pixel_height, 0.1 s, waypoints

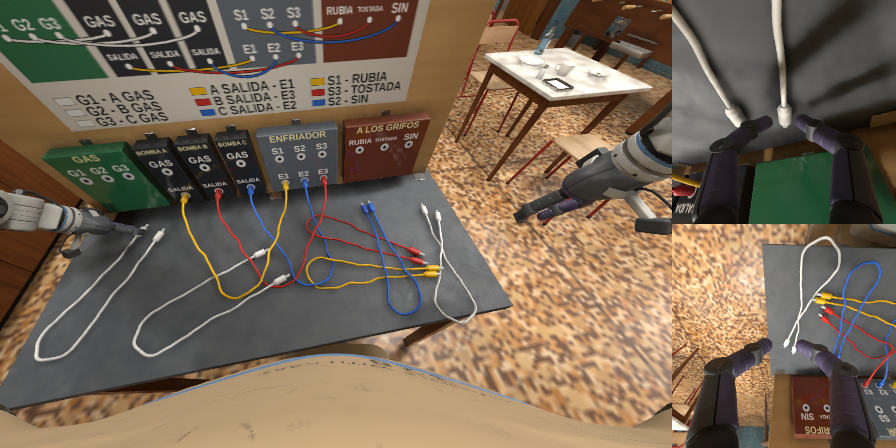R 366 326 253, -3 98 20, -99 0 -17, 27, tips 0 -22 146, 0 22 146. L -583 541 368, 12 89 44, -97 1 26, 26, tips 0 22 146, 0 -21 146. Base. Head 0 54. Camera 567, 0 81 58, 100 0 0

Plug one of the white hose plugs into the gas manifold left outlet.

R534215241499499500501t500500500i500500500 L138230016500500500499t500500500i500500500 B500500500 E496496
